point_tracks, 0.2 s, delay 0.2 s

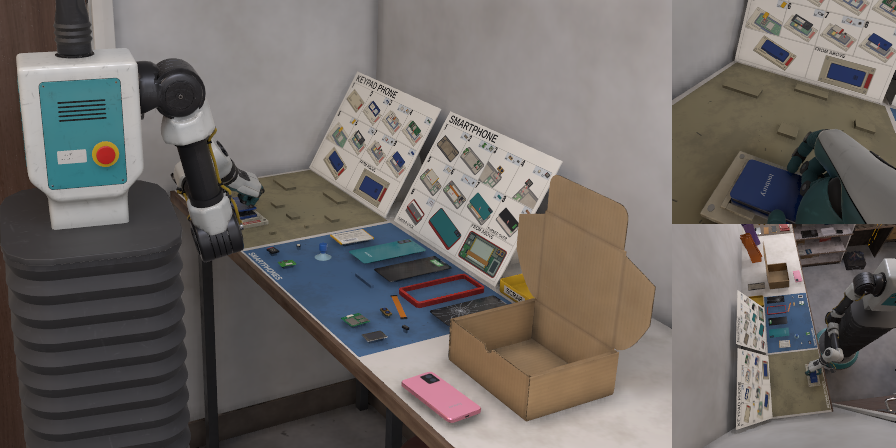R -242 -47 2563, -20 69 70, 89 -16 42, 27, tips 17 18 107, 16 75 108, 6 45 63, -10 43 56, -22 42 51. Base. Camera 956, 1 -93 -38
0: (244.7, 168.9, 2.480)
1: (228.9, 205.4, 2.553)
2: (246.5, 202.5, 2.573)
3: (0.017, 0.018, 0.107)
4: (0.016, 0.075, 0.108)
5: (0.006, 0.045, 0.063)
6: (-0.010, 0.043, 0.056)
7: (-0.022, 0.042, 0.051)
base: (0.000, 0.000, 0.000)

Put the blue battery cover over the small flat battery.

0: (244.4, 173.3, 2.475)
1: (231.8, 207.0, 2.558)
2: (243.6, 204.4, 2.571)
3: (0.017, 0.023, 0.106)
4: (0.017, 0.070, 0.107)
5: (0.006, 0.044, 0.063)
7: (-0.021, 0.041, 0.051)
base: (0.000, 0.000, 0.001)
